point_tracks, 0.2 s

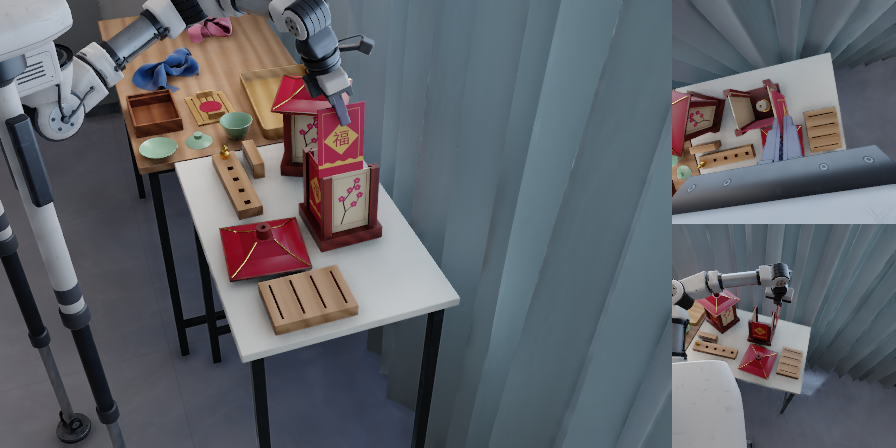R 13 -206 1424, 28 69 67, 35 57 -74, 2. Camera 1090, 1 -77 -63
0: (323.5, 65.2, 1.344)
1: (339.7, 114.1, 1.432)
2: (343.8, 119.3, 1.416)

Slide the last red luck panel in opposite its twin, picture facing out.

0: (334.0, 47.3, 1.343)
1: (345.8, 95.1, 1.438)
2: (352.1, 99.1, 1.425)
